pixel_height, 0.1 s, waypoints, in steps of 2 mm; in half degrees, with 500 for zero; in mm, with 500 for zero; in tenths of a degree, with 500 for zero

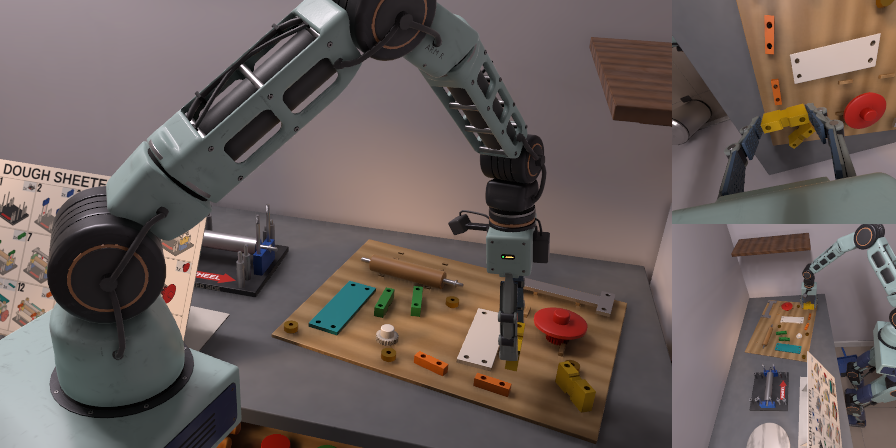R 282 593 857, 13 99 -4, 34 0 94, 75. Base. Camera 1509, 1 44 90, 100 -2 0

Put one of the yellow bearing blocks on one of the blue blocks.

R469299473500502501491 B499501500
